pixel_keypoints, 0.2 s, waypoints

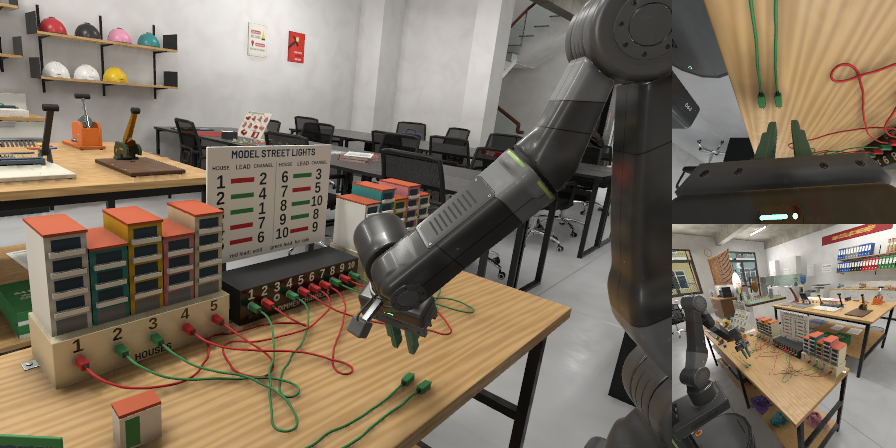R 116 199 776, 22 75 63, -82 -21 54, 20. Base. Camera 466, 8 -96 -26

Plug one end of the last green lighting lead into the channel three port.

R562608500582684499561671500
